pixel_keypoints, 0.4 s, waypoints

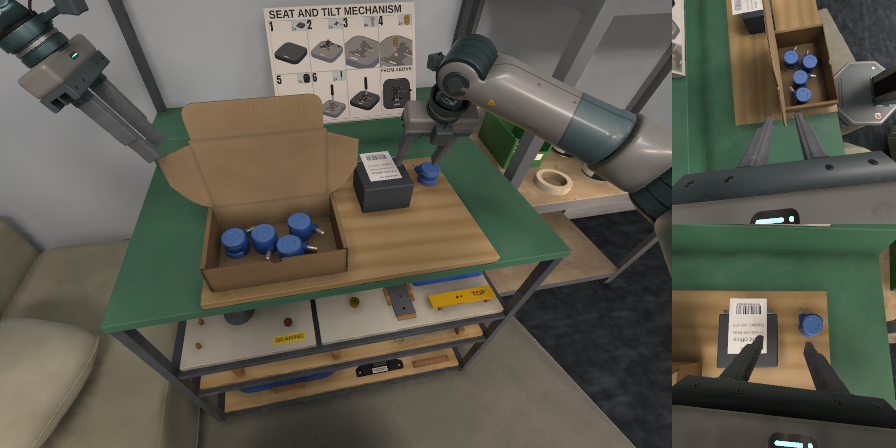R 187 -149 711, -4 33 94, 100 -1 4, 72. L -317 -135 537, 42 56 71, 18 72 -67, 39. Base. Camera 549, 0 -69 -73

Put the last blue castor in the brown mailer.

R607351598577394593614401570 L249291499314397499321369499 B500500500
